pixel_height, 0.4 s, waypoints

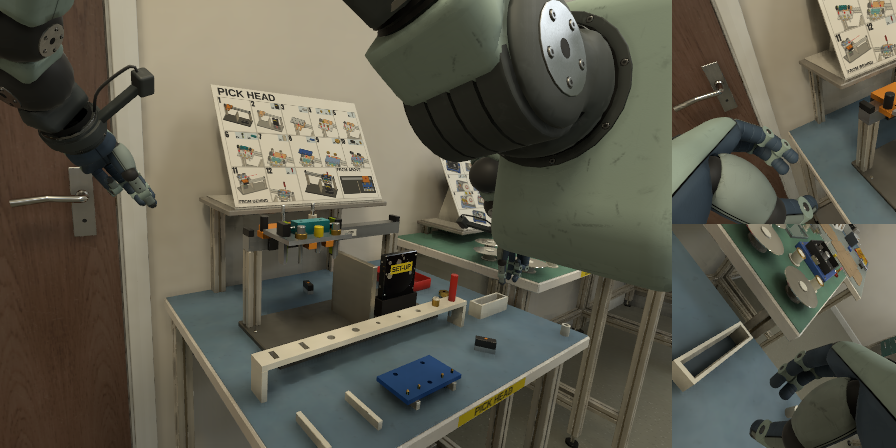R 403 277 821, 0 100 -1, 77 1 64, 30, tips 12 18 105, 20 60 105, 5 60 105, -8 34 55. L -258 88 525, 47 82 33, 58 -1 -81, 30, tips 12 -18 104, 20 -61 105, 6 -61 105, -9 -34 55. Base. Camera 401, 1 21 98, 100 -5 0

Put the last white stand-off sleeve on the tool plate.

R561308064500553499501t500500500i500500500m500500500r500500499 L145197312500500500501t500500500i500500500m500500500r500500500 B500500500
